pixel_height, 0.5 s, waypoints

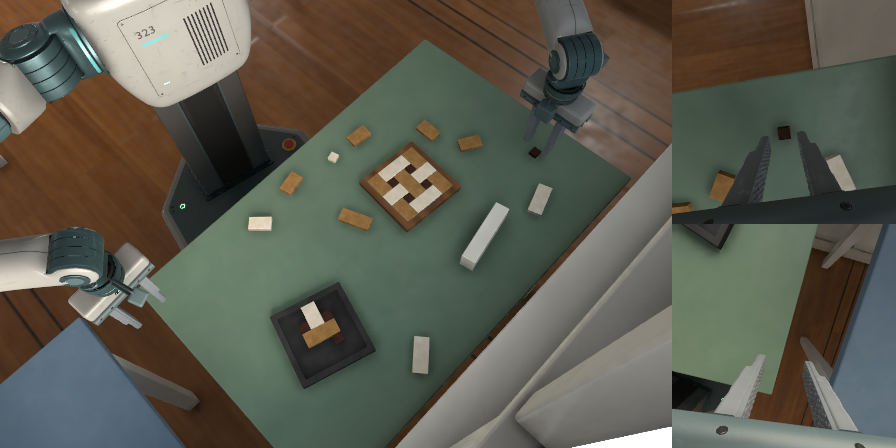R -436 985 299, 0 100 0, -63 0 -78, 51. L 340 1046 660, 0 100 0, 69 0 -73, 37. Base. Camera 1096, -8 90 42, 100 8 0

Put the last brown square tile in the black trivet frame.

R145307111500500500500 L539143034500501499500 B500500500
